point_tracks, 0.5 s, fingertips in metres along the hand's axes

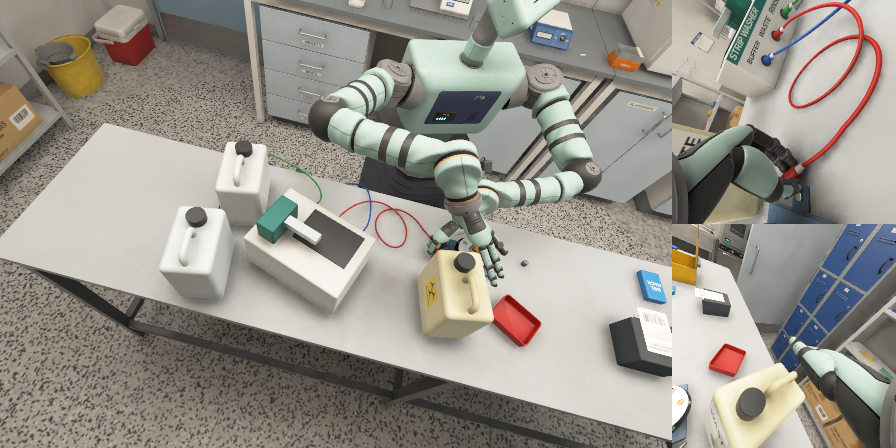R 283 47 711, 12 43 89, 39 81 -45, 25, tips 47 87 62, 22 121 81, 4 129 86. L 293 76 979, 3 66 75, 87 -39 30, 14, tips 11 -24 105, 20 -49 106, 5 -51 106. Base. Camera 853, 11 -52 -85
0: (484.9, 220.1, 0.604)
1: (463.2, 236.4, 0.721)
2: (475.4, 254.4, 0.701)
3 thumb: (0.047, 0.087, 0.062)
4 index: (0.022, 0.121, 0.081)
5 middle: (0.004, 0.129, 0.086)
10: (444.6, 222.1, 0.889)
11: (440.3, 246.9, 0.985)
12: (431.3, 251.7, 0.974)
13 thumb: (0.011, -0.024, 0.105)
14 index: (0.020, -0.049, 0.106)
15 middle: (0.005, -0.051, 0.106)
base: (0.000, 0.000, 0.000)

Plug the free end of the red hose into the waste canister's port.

0: (484.9, 220.7, 0.603)
1: (463.1, 236.8, 0.721)
2: (475.4, 255.0, 0.700)
3 thumb: (0.046, 0.087, 0.062)
4 index: (0.022, 0.122, 0.080)
5 middle: (0.004, 0.128, 0.085)
10: (444.5, 223.5, 0.893)
11: (438.2, 249.1, 0.986)
12: (432.9, 251.9, 0.980)
13 thumb: (0.014, -0.045, 0.098)
14 index: (0.018, -0.038, 0.102)
15 middle: (0.005, -0.043, 0.101)
